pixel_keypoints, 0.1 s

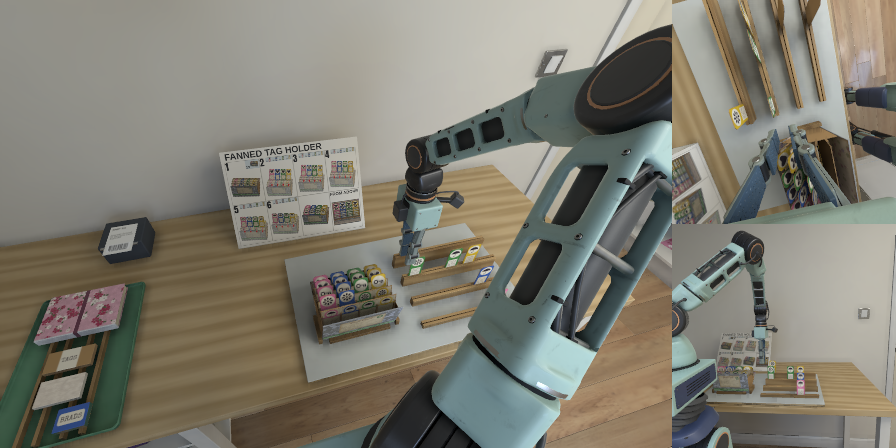R 179 73 797, 1 74 67, 26 65 -72, 20. Base. Head -15 45. Camera 783, 0 -71 -71

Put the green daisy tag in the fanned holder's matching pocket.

R591486518578529519585546521 E500500
